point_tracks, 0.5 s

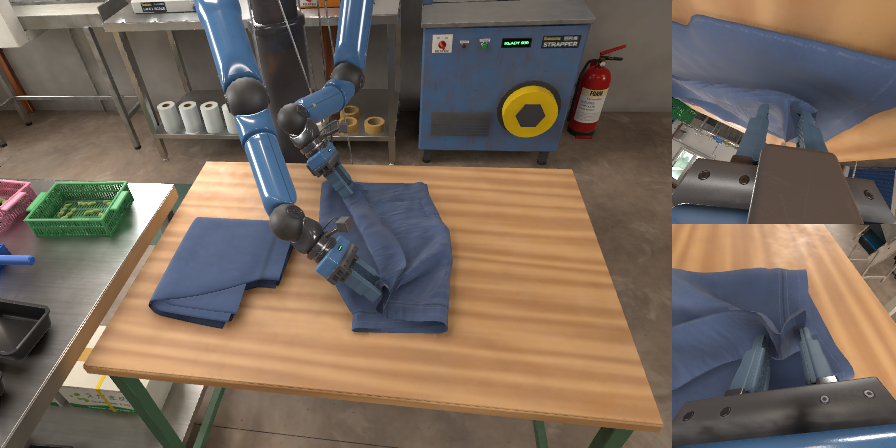R 81 130 969, 80 60 3, -28 41 -87, 35. L 31 -88 1213, 62 76 19, 26 -42 87, 35. Base. Camera 786, -8 -74 -67
0: (327.5, 251.7, 0.965)
1: (377.3, 279.9, 0.992)
2: (371.6, 294.3, 0.945)
10: (317.9, 151.1, 1.191)
11: (349.7, 184.6, 1.237)
12: (344.5, 192.3, 1.189)
base: (0.000, 0.000, 0.000)

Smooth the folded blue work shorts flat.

0: (324.5, 250.5, 0.963)
1: (374.6, 278.8, 0.990)
2: (368.7, 293.2, 0.942)
10: (315.3, 149.1, 1.189)
11: (346.5, 183.4, 1.236)
12: (341.2, 190.9, 1.187)
